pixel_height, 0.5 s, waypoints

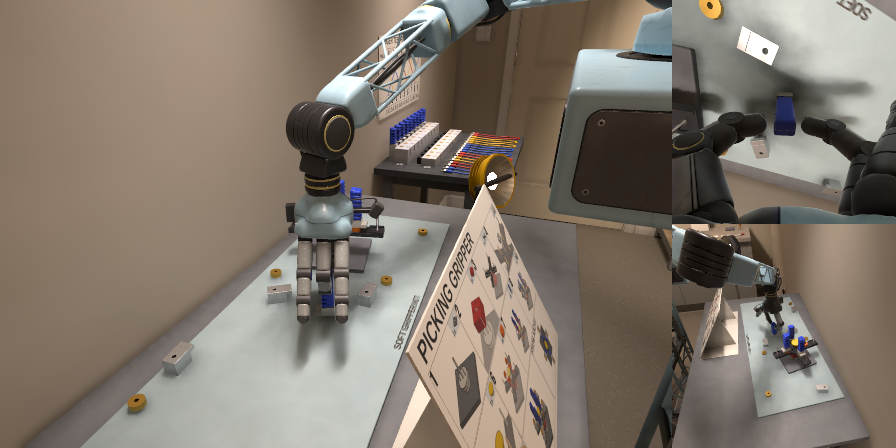R -32 422 654, -1 100 0, -3 0 -100, 40, tips 0 -32 158, 30 124 157, 0 30 160, -30 125 157. Camera 505, -2 43 90, 100 4 0

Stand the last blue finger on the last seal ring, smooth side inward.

R327285068499501500486t500506500i500500501m500492500r500500500
